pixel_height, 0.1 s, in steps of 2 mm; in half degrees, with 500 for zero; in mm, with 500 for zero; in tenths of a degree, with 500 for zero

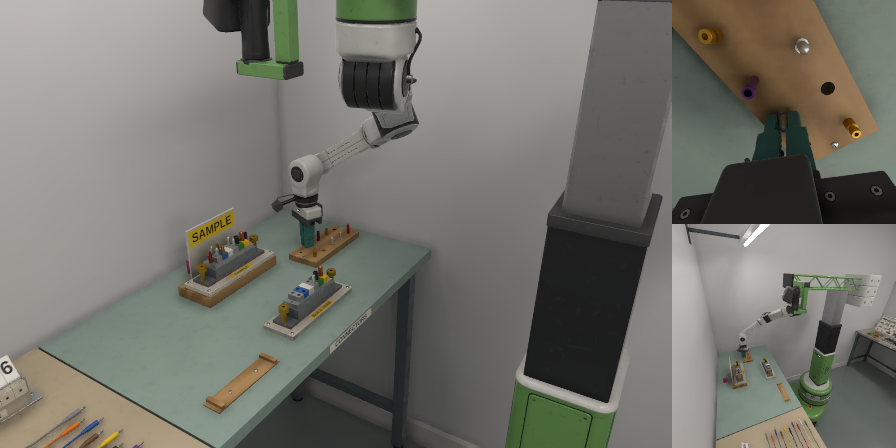R -90 779 1530, 0 100 0, 53 0 -85, 10. Base. Camera 1614, 0 43 90, 100 1 0

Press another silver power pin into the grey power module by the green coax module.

R306241417500500500491 B500500500
